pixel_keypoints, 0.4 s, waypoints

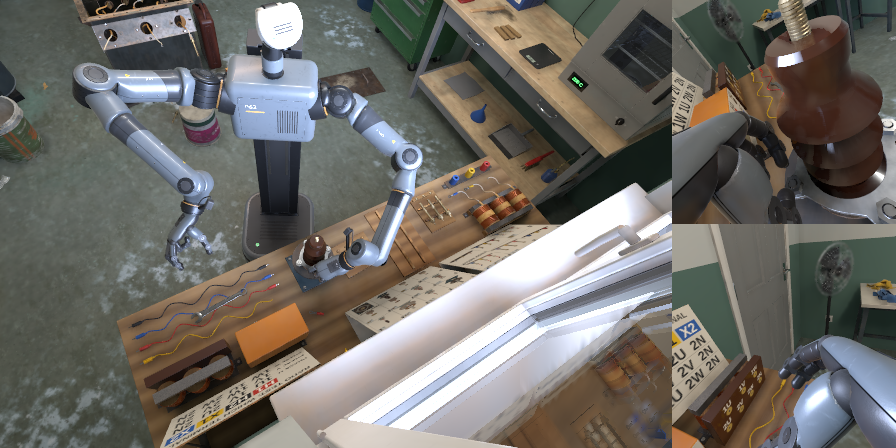R -420 99 1048, 26 85 46, -83 44 -34, 72, tips 17 2 124, 28 91 125, 6 91 124, -13 40 66. L -50 167 1286, -20 29 93, 89 -35 30, 11, tips 18 -27 107, 26 -66 109, 6 -44 75, -13 -40 67. Base. Camera 1344, 12 -46 -88

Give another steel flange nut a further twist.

R339497500374537501342560498t500500500i500500500m500500500r500500500 L490559511489565512479572509t500500501i500500500m500500500r500500500 B500500500
